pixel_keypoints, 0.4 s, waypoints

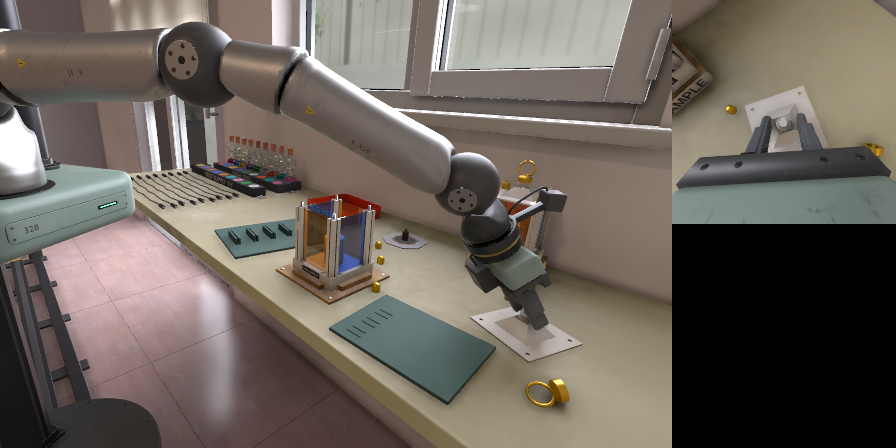R 276 124 518, 53 77 35, 14 33 -93, 36. Base. Camera 1052, 5 -94 -33

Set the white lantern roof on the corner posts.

R658533499684621468694632532 B500500500
